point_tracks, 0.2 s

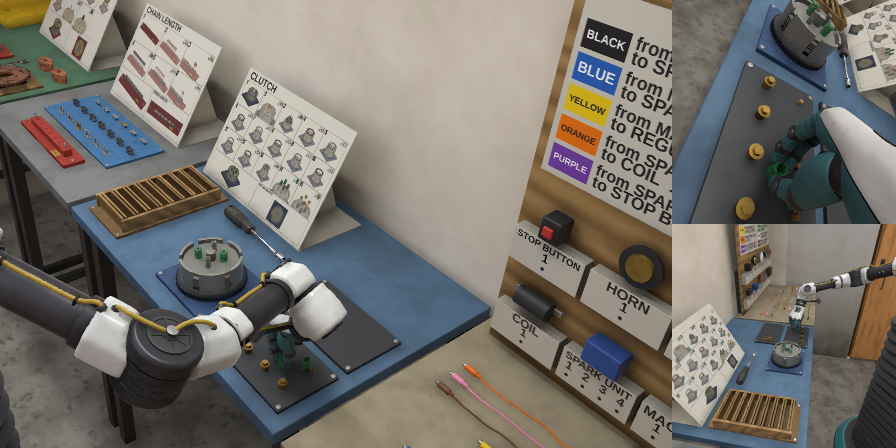R -97 249 1328, -7 82 56, -41 -54 74, 8, tips 15 35 124, 24 58 125, 6 57 125, -10 40 61, -21 40 55. Base. Camera 1852, 7 -82 -57
0: (284.2, 308.8, 1.260)
1: (285.1, 363.3, 1.317)
2: (279.7, 353.0, 1.338)
3: (0.015, 0.035, 0.124)
4: (0.024, 0.058, 0.125)
5: (0.006, 0.057, 0.125)
6: (-0.010, 0.040, 0.061)
7: (-0.021, 0.040, 0.055)
base: (0.000, 0.000, 0.000)

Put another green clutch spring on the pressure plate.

0: (284.3, 306.5, 1.257)
1: (284.5, 359.6, 1.318)
2: (280.6, 352.3, 1.332)
3: (0.016, 0.043, 0.122)
4: (0.023, 0.053, 0.124)
5: (0.006, 0.053, 0.123)
6: (-0.010, 0.041, 0.058)
7: (-0.021, 0.040, 0.053)
